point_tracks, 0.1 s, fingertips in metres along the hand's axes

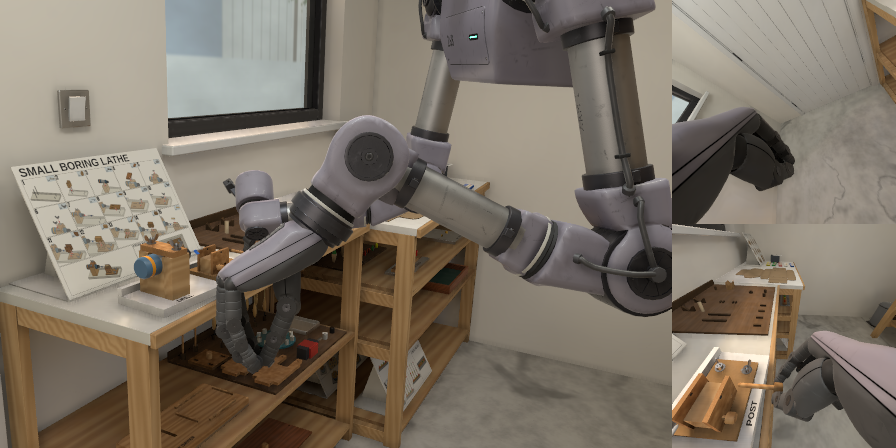R -184 68 1357, -46 74 49, 68 -7 73, 2, tips 15 34 124, 21 57 125, 5 45 62, -12 43 55, -28 40 51. L -76 129 609, 0 100 9, 100 0 2, 0, tips 14 -41 123, 21 -51 125, 5 -50 125, -11 -51 122, -29 -52 109. Base. Camera 493, 4 -97 -25
0: (274.3, 213.1, 1.298)
1: (248.7, 254.0, 1.349)
2: (256.2, 253.0, 1.365)
3 thumb: (0.015, 0.034, 0.124)
4 index: (0.021, 0.057, 0.125)
5 middle: (0.005, 0.045, 0.062)
6 ring: (-0.012, 0.043, 0.055)
7 little: (-0.028, 0.040, 0.051)
10: (258.1, 233.0, 0.598)
11: (269.3, 352.3, 0.609)
12: (249.3, 352.4, 0.609)
13 thumb: (0.014, -0.041, 0.123)
14 index: (0.021, -0.051, 0.125)
15 middle: (0.005, -0.050, 0.125)
16 ring: (-0.011, -0.051, 0.122)
17 little: (-0.029, -0.052, 0.109)
base: (0.000, 0.000, 0.000)

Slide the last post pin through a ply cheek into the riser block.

0: (271.8, 226.5, 1.306)
1: (246.6, 266.7, 1.357)
2: (253.6, 265.6, 1.372)
3 thumb: (0.018, 0.045, 0.120)
4 index: (0.020, 0.045, 0.121)
7 little: (-0.027, 0.040, 0.051)
10: (258.1, 233.0, 0.598)
11: (269.5, 352.3, 0.609)
12: (249.2, 352.3, 0.609)
13 thumb: (0.015, -0.043, 0.123)
14 index: (0.021, -0.048, 0.124)
15 middle: (0.005, -0.049, 0.125)
